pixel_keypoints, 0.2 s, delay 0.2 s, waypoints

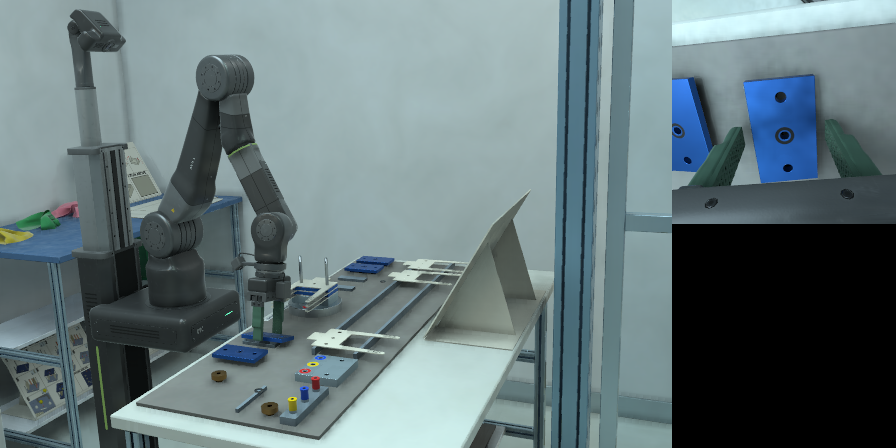R -148 235 1592, -4 100 4, 42 -2 91, 72. Base. Camera 585, -4 -98 -21

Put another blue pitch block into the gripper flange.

R433579500426663512437658489 B500499501
